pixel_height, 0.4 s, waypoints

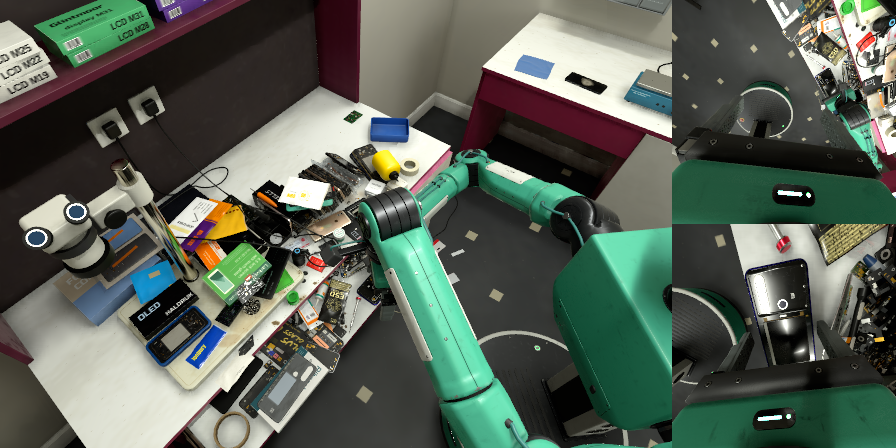R 113 1072 592, -11 98 -13, -77 0 64, 90. L 64 665 351, 0 100 0, -9 0 100, 110. Camera 1089, -2 80 60, 100 3 0

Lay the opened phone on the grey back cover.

R383277012500500500460 L380284424500500500500
